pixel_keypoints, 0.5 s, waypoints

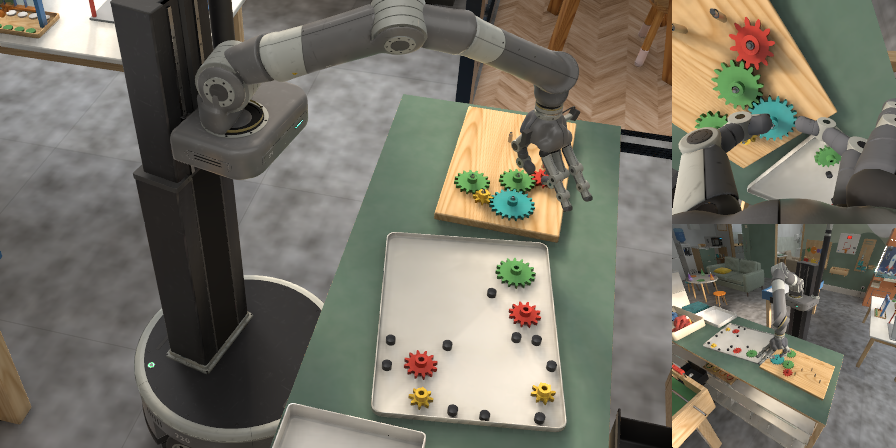R 467 -108 1968, 3 76 65, 54 54 -65, 28, tips 0 -27 158, 30 124 157, 0 24 160, -30 124 157. Base. Camera 1350, 0 -74 -67

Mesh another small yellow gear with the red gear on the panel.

R676437431663495433676510435t500501500i500500500m500499500r500500500 B500500500
